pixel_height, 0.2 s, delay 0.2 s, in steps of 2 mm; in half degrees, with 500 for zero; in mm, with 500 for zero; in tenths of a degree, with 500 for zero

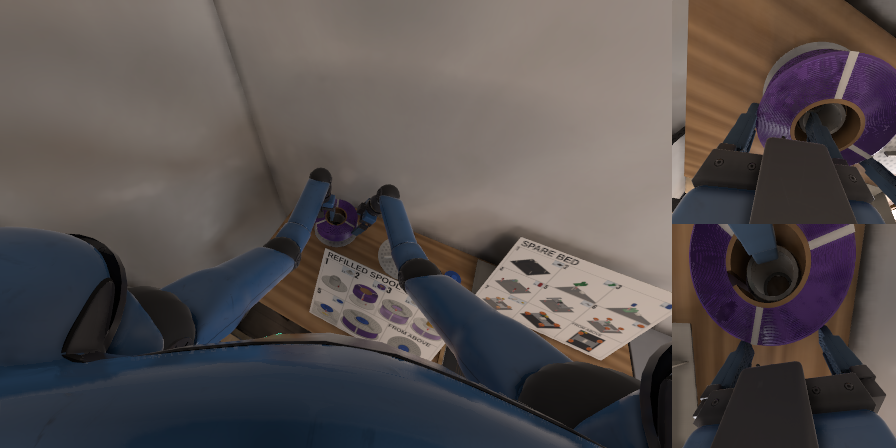R 93 800 509, -38 92 9, 25 1 97, 94. L -54 793 543, -1 100 1, 98 1 -22, 68. Base. Camera 1728, 0 85 53, 100 0 0

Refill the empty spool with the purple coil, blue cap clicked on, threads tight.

R355221467501499503500 L326215468500500498504 B500500500
